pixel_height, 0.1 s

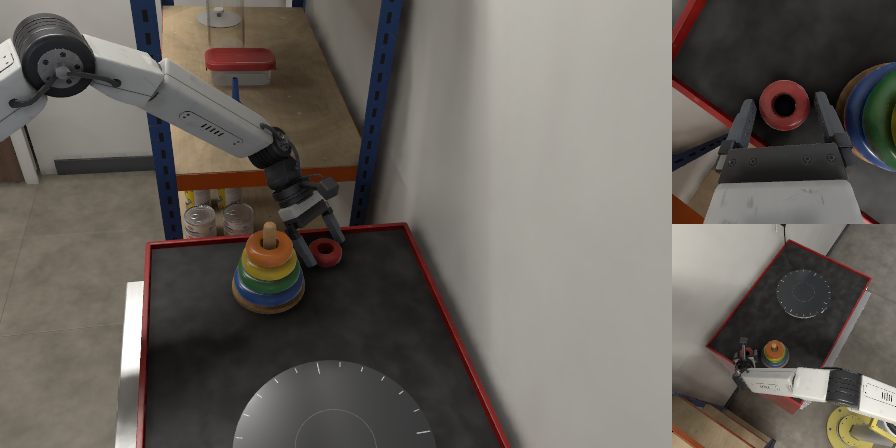R 40 649 682, 54 73 -42, -61 -1 -80, 68. Camera 670, 6 66 75, 100 -9 0

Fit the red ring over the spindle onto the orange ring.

R323248018500500500500
